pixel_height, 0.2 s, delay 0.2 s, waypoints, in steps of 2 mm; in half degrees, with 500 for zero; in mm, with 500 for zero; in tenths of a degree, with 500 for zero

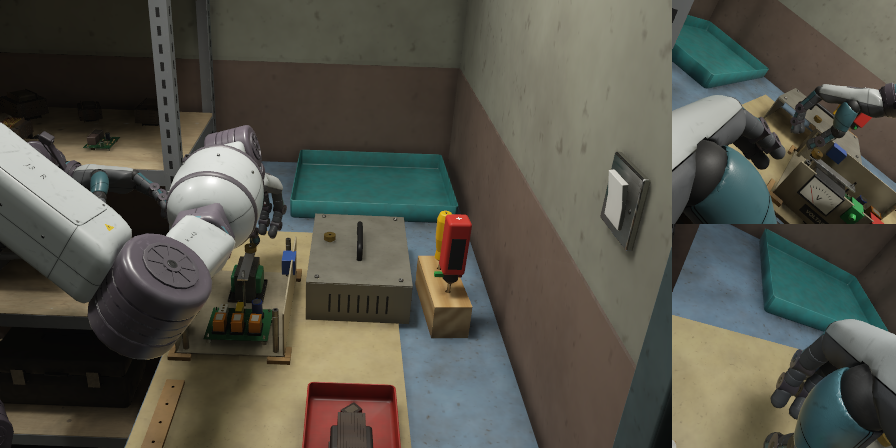R -137 646 1224, 0 100 0, 44 0 90, 25, tips 23 38 152, 33 84 155, 9 83 154. L -395 612 1232, 56 39 -73, -80 0 -60, 105, tips 21 5 153, 30 -121 155, 6 -121 154. Base. Camera 1549, 1 45 89, 100 -3 0

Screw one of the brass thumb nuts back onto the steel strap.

R267234452501500500506t499494501i501500500m500501500 L135213468t500500501m499500500 B500500500
